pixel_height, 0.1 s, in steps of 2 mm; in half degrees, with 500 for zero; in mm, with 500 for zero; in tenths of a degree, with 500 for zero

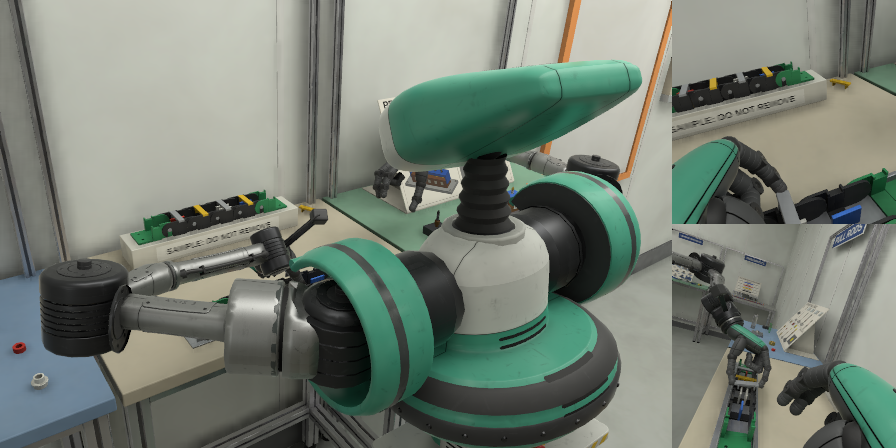R 153 535 1182, -29 80 -53, -84 -47 -26, 69, tips 15 5 125, 23 89 125, 6 89 126, -10 40 66, -22 39 59. L -63 625 1007, 36 85 38, 56 13 -82, 33, tips 15 -14 124, 15 -78 125, 7 -45 63, -10 -42 56, -22 -42 51. Base. Camera 1562, 2 45 89, 100 -4 0

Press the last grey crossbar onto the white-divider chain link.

R397198514t500500500i500500500m500499500r500500500l500500500 L292276466499500500485t500491499i501508499m500500500r500501501l501500501 B500500500
